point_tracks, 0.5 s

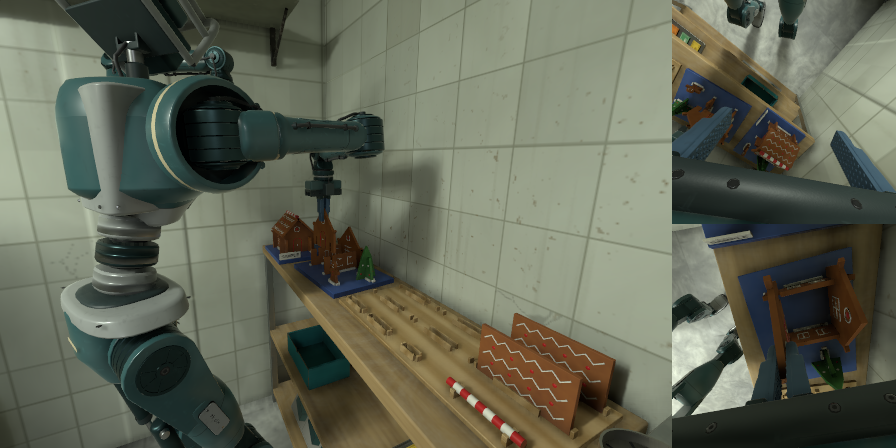R -40 -22 985, 0 98 21, 86 -11 50, 7. L -332 -264 906, 0 98 22, -79 -13 60, 110. Base. Camera 385, 0 -98 -22
0: (322.4, 179.4, 0.959)
1: (319.0, 216.8, 0.978)
2: (326.3, 216.0, 0.992)
10: (221.5, 92.7, 0.880)
11: (213.1, 136.2, 0.946)
12: (237.5, 134.4, 0.867)
base: (0.000, 0.000, 0.000)

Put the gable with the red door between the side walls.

0: (322.6, 187.3, 0.963)
1: (320.0, 224.1, 0.985)
2: (325.5, 223.4, 0.995)
10: (221.4, 92.7, 0.880)
11: (213.0, 136.2, 0.945)
12: (237.4, 134.4, 0.867)
